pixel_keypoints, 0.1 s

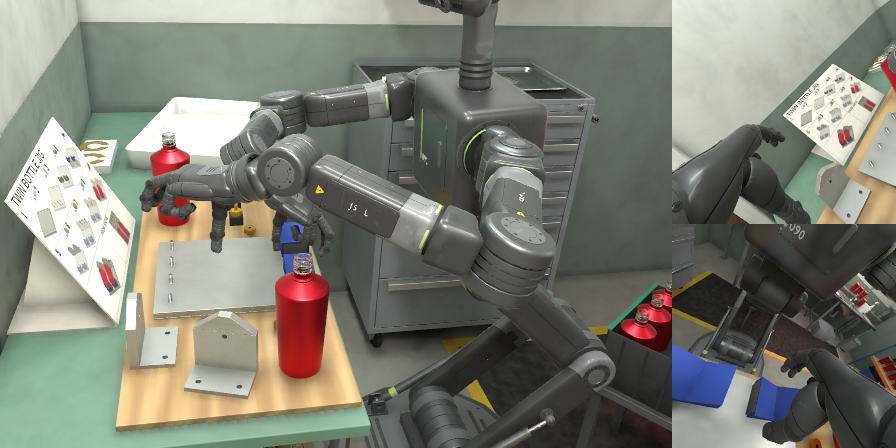R -71 45 1334, -5 89 46, 100 7 -4, 74, tips 15 2 125, 23 91 125, 6 91 126, -10 41 66, -21 39 60. L -227 0 1006, -44 72 54, 84 55 -5, 96, tips 16 12 123, 24 -105 124, 6 -106 125, -10 -40 66, -21 -39 60. Base. Camera 762, 5 -89 -46

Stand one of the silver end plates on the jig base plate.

R465450500439530500488535500t500501500i500500500m500500500r500500499l501500499 L375406500t500500500i500500501m500500500r500500500l500500500 B500500500
